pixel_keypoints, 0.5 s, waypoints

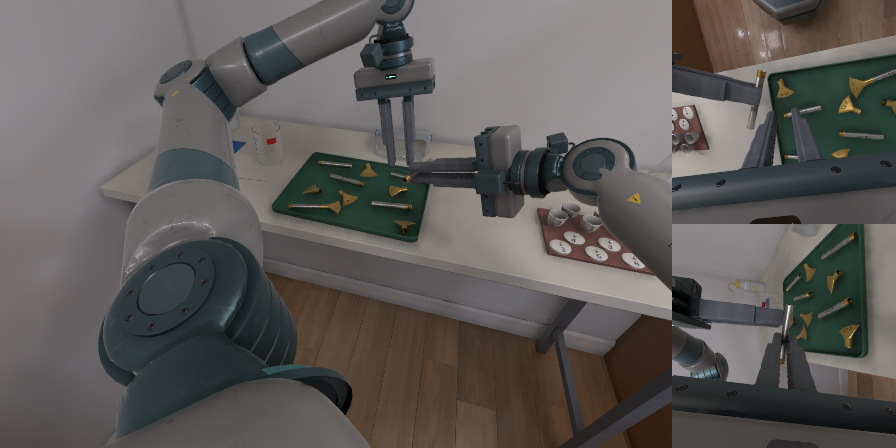R 149 -93 596, -68 -12 72, 28 87 41, 10. L 125 -127 637, 18 83 52, -93 -4 38, 24. Camera 469, 0 -76 -65

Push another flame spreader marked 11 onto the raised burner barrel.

R649422498581413502582429495 L541337553527423554547418590
